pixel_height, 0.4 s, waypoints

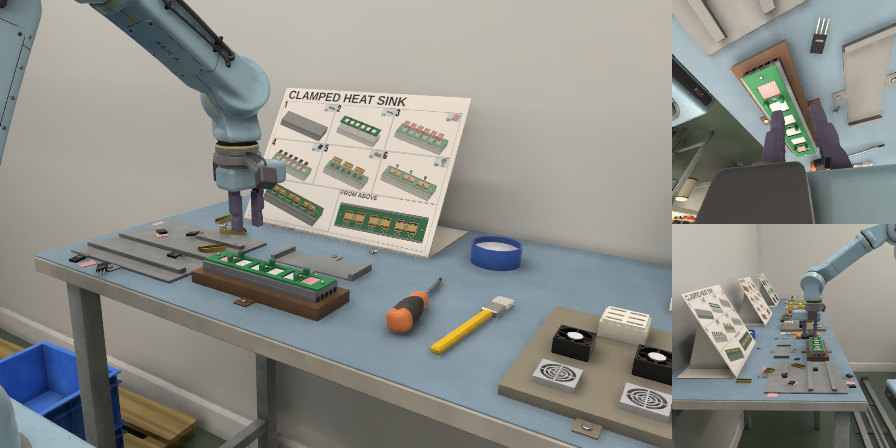R -141 248 844, 1 100 0, 70 -1 72, 27. Base. Camera 335, 0 28 96, 100 -2 0

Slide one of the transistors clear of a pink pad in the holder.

R183201087501523501500 B500500500
